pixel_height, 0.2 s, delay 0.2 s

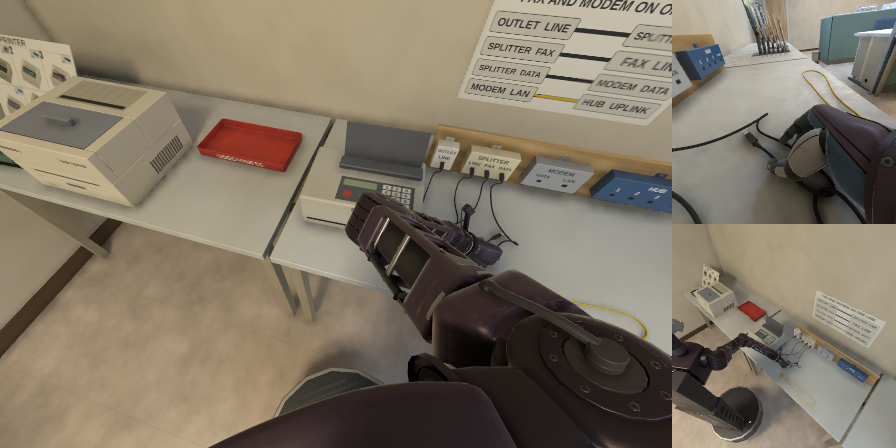R 414 643 373, 46 70 55, 77 0 -64, 14, tips 13 20 104, 13 58 105, 5 37 63, -9 34 55, -18 33 50. Base. Head -19 55. Camera 656, 0 82 57, 100 0 0

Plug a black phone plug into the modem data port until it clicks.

R491243013500503500501t500500500i500500500m500500501r500500499l500500500 B500500500
